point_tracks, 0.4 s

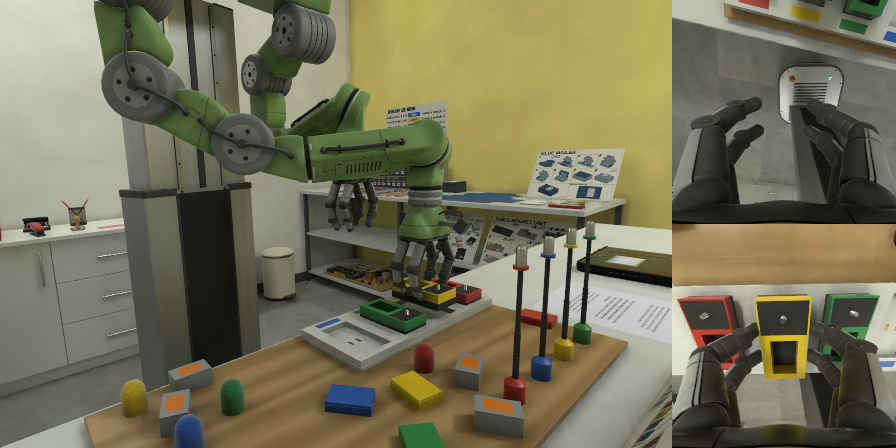R 161 114 719, 2 99 16, -76 12 -64, 48, tips 18 -32 146, 18 32 146, -18 32 146, -18 -32 146. L 38 -3 868, 3 99 17, -64 15 -75, 49, tips 18 33 147, 18 -32 147, -18 -32 147, -18 32 147. Base. Camera 1057, -3 -99 -17
0: (423.4, 220.7, 0.700)
1: (433.2, 280.9, 0.741)
2: (410.7, 289.1, 0.698)
3: (0.018, -0.032, 0.146)
4: (0.018, 0.032, 0.146)
5: (-0.018, 0.032, 0.146)
6: (-0.018, -0.032, 0.146)
10: (350.7, 167.2, 0.848)
11: (342.4, 223.9, 0.842)
12: (361.3, 219.3, 0.894)
13: (0.018, 0.033, 0.147)
14: (0.018, -0.032, 0.147)
15: (-0.018, -0.032, 0.147)
16: (-0.018, 0.032, 0.147)
base: (0.000, 0.000, 0.000)

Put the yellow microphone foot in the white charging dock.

0: (423.9, 223.0, 0.707)
1: (431.8, 283.2, 0.743)
2: (414.2, 289.8, 0.710)
3: (0.018, -0.010, 0.140)
4: (0.018, 0.003, 0.136)
5: (-0.018, 0.003, 0.136)
6: (-0.018, -0.001, 0.136)
10: (350.5, 167.1, 0.848)
11: (342.2, 223.9, 0.841)
12: (361.1, 219.3, 0.894)
